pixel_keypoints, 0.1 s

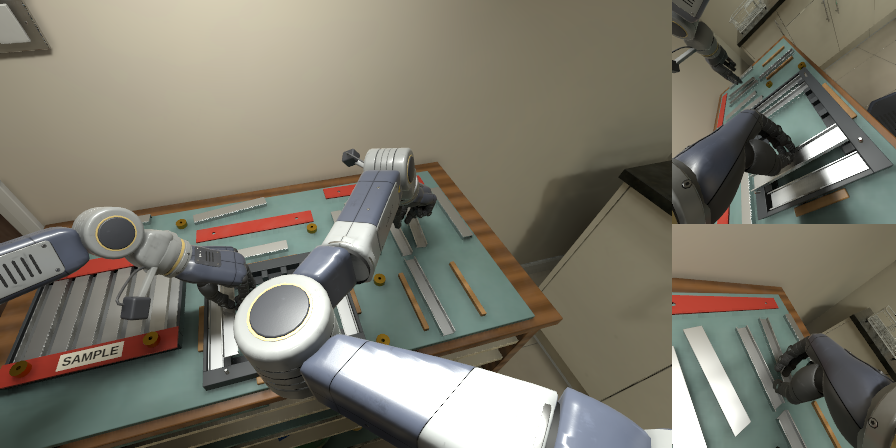R 146 -9 727, -1 70 72, 66 -53 52, 10, tips 15 34 124, 24 59 125, 7 59 126, -10 40 66, -22 39 60. L -182 140 584, 0 69 72, -96 21 -20, 0, tips 15 -40 124, 24 -52 125, 6 -53 125, -10 -43 56, -22 -42 51. Base. Camera 1455, 0 -69 -72

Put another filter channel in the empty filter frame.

R583418524566486525580478520t500499500i500500500m500500500r500500500l501500499 L387566510397626508411621509t501488496i499505498m500505498r500500500l501501501 B500500500
